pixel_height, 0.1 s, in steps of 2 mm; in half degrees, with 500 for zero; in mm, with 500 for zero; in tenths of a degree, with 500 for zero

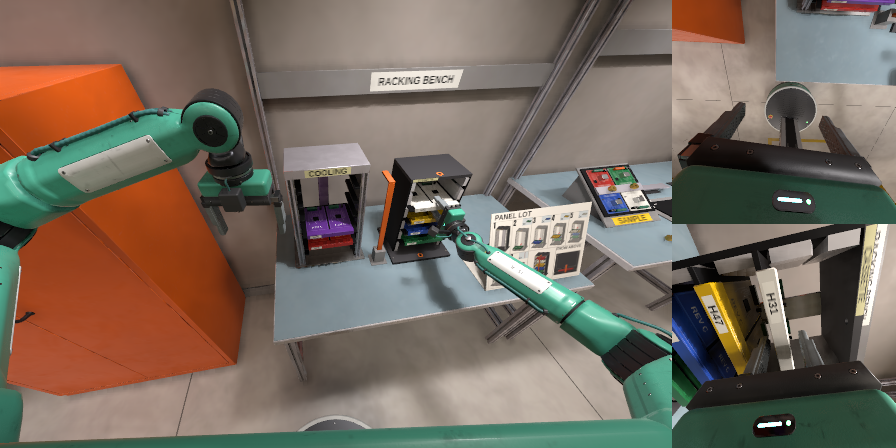R 365 509 651, -17 0 99, 0 -100 0, 42. L -171 318 332, 0 100 0, 100 0 3, 110. Base. Camera 1528, 0 68 73, 100 0 0

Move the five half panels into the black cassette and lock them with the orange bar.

R437206511500500500500 L252226605 B500500500
